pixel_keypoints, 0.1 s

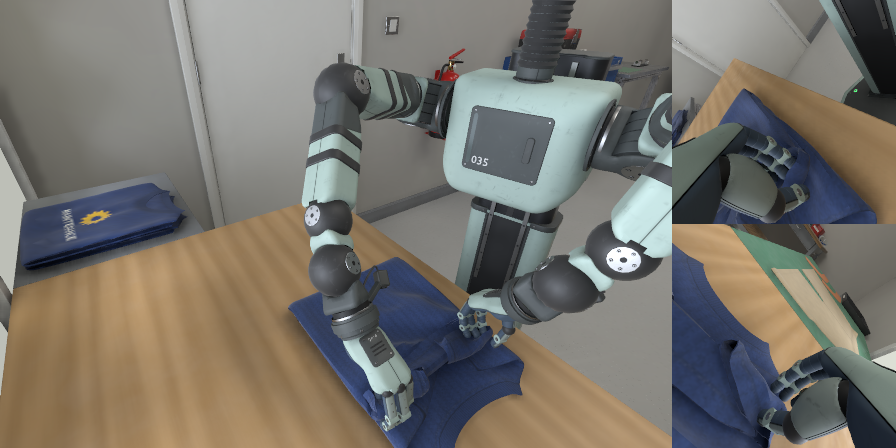R 73 247 515, 4 87 48, 58 37 -72, 19, tips 13 24 105, 17 55 106, 3 56 106, -12 60 104. L 253 186 616, 3 88 47, 45 41 -80, 17, tips 13 -24 104, 18 -53 106, 3 -54 106, -11 -60 104. Base. Camera 517, 0 -85 -52

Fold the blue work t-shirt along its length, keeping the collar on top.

R551666512537741519567786485t500488500i500510499m500509500r502504499 L658576506664682484635650514t500512501i500487500m500491499r501497499
